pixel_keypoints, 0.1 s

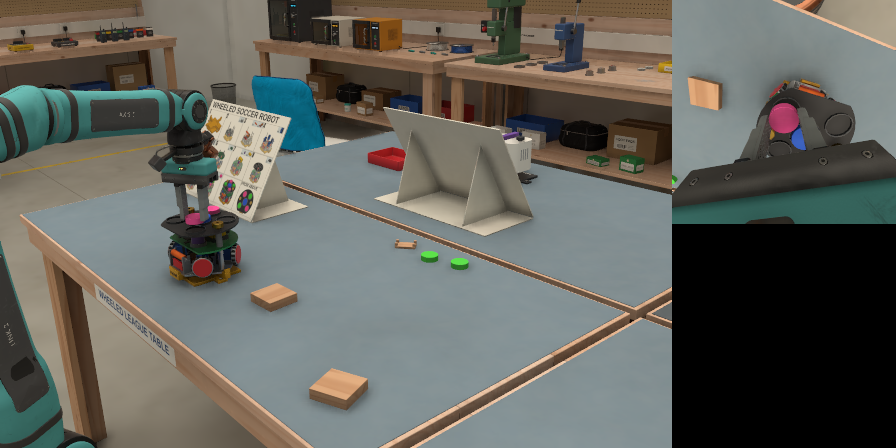R -304 -22 1573, 4 94 34, -93 -8 36, 38. Base. Camera 670, -4 -94 -34

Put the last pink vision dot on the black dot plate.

R352410504362491509354489500 B500500500
